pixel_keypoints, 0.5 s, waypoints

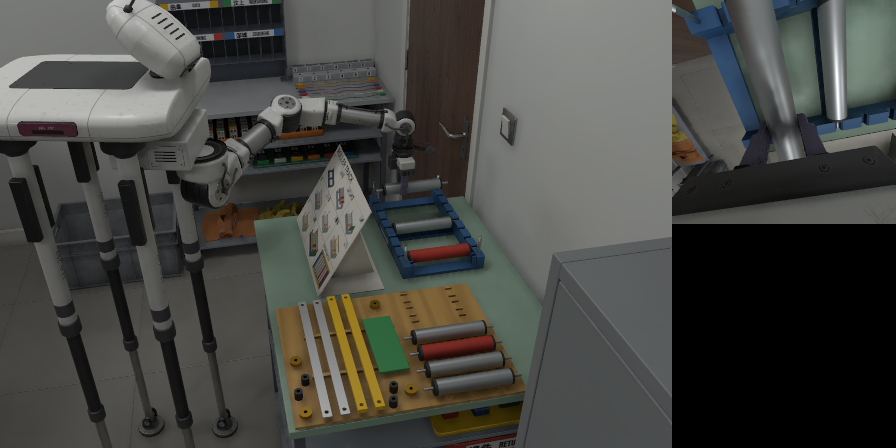R 211 -117 2100, 2 84 54, 19 53 -83, 37. Base. Camera 1169, -2 -84 -54

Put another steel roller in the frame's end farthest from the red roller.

R563400533559442530563453535 B500500500
